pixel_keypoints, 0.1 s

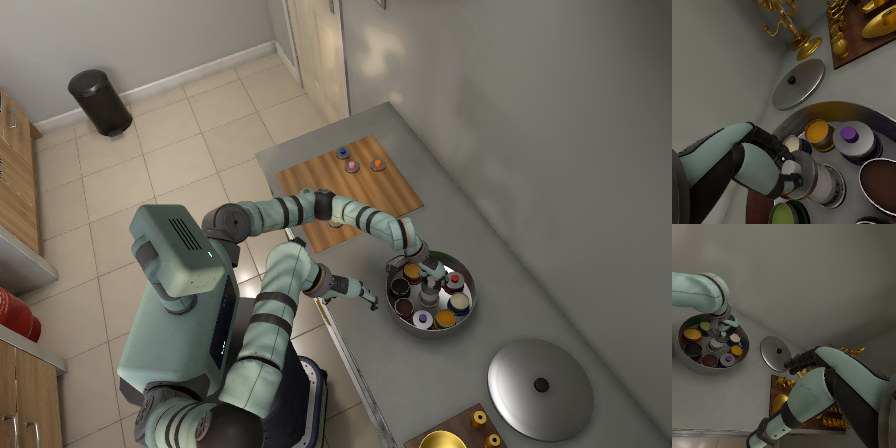R 28 162 936, 9 56 82, 99 2 -12, 81, tips 13 -10 103, 18 89 104, 3 90 105. L 262 162 1228, 9 56 82, -91 -29 30, 14, tips 13 -25 104, 18 -52 105, 3 -51 106. Base. Camera 1232, -9 -56 -82

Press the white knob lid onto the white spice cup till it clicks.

R508574500 L597561515590590512597594516t501492497i500504499m501504498 B500500500
